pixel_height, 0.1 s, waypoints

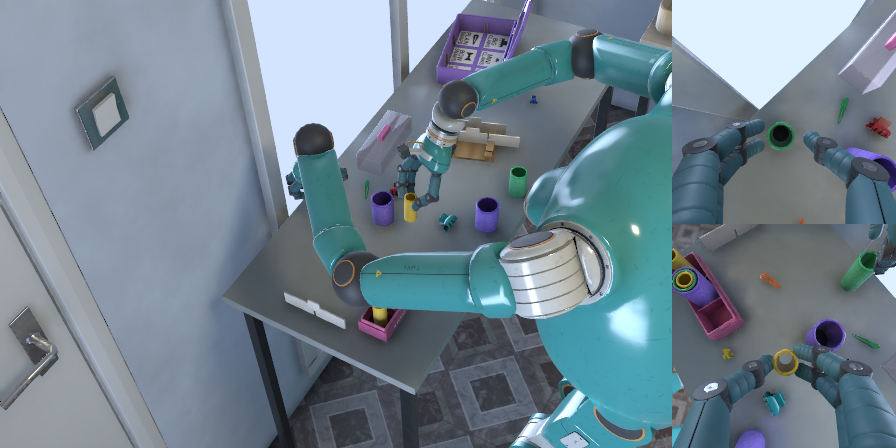R 38 1293 1206, -39 90 -18, -45 -1 89, 18, tips 0 -18 145, 12 18 146, -12 18 146. L -154 1303 1263, -7 91 41, 98 0 18, 41, tips 0 30 145, 12 -28 146, -12 -29 147. Base. Camera 1396, -7 75 66, 100 9 0

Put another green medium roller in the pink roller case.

R407206133500500500486t500507497i500494499m500493498 L316186093501501500499t500499500i500500500m500501500 B500500500
